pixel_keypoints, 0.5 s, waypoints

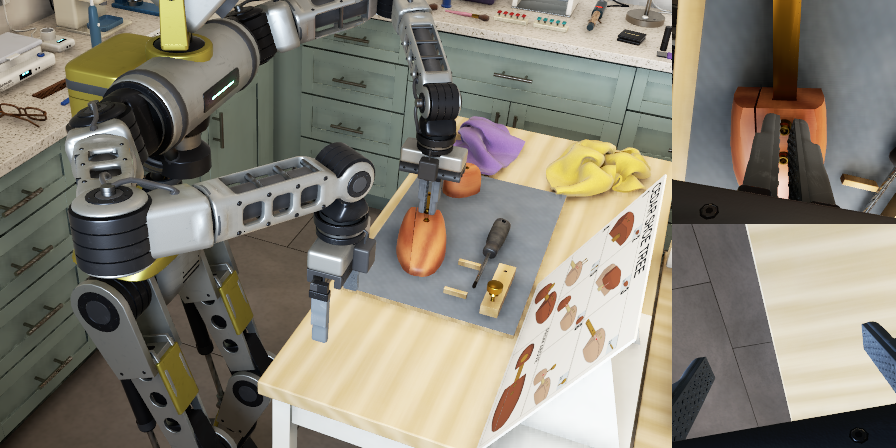R 0 112 1141, -4 84 55, 35 -50 79, 110. L 169 -33 1540, -4 84 54, 94 22 -27, 8. Base. Camera 876, 4 -84 -55

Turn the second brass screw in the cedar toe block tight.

R503512500 L597386500592477497589467504 B500500500
